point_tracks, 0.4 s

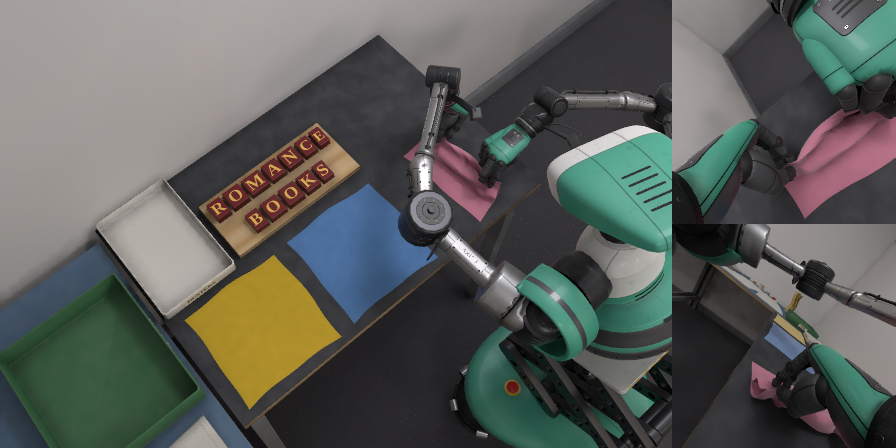R 360 -103 1675, -30 65 70, -71 34 -61, 0, tips 14 42 121, 25 50 126, 6 54 122, -10 43 56, -22 42 51. L 257 -211 1731, -30 65 70, -72 33 -61, 0, tips 16 -34 124, 24 -47 124, 7 -46 125, -10 -43 56, -22 -42 51. Base. Camera 1520, -4 -44 -90
0: (512.7, 141.9, 1.590)
1: (491.0, 177.8, 1.681)
2: (486.0, 180.4, 1.669)
3: (0.014, 0.042, 0.121)
4: (0.025, 0.050, 0.126)
5: (0.006, 0.054, 0.122)
6: (-0.010, 0.043, 0.056)
7: (-0.022, 0.042, 0.051)
10: (462.2, 97.3, 1.647)
11: (438.7, 136.7, 1.724)
12: (443.9, 134.6, 1.737)
13: (0.016, -0.034, 0.124)
14: (0.024, -0.047, 0.124)
15: (0.007, -0.046, 0.125)
16: (-0.010, -0.043, 0.056)
17: (-0.022, -0.042, 0.051)
base: (0.000, 0.000, 0.000)

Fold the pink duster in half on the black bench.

0: (520.5, 138.8, 1.615)
1: (497.1, 175.2, 1.702)
2: (492.5, 177.4, 1.689)
3: (0.019, 0.067, 0.109)
4: (0.017, 0.030, 0.116)
5: (0.005, 0.044, 0.117)
6: (-0.010, 0.043, 0.055)
7: (-0.021, 0.042, 0.051)
10: (470.8, 95.4, 1.671)
11: (445.5, 134.6, 1.744)
12: (450.4, 132.9, 1.757)
13: (0.017, -0.054, 0.117)
14: (0.021, -0.041, 0.121)
15: (0.005, -0.037, 0.120)
16: (-0.011, -0.043, 0.055)
17: (-0.021, -0.042, 0.051)
